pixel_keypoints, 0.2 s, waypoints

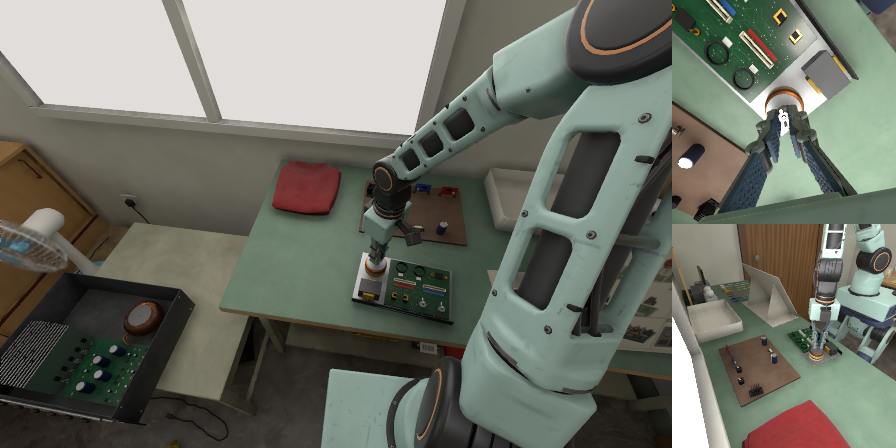R 108 80 732, -1 62 78, -67 58 -46, 12. Base. Camera 696, 0 -63 -78

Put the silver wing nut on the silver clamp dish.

R547502501548541497533550503 B500500500
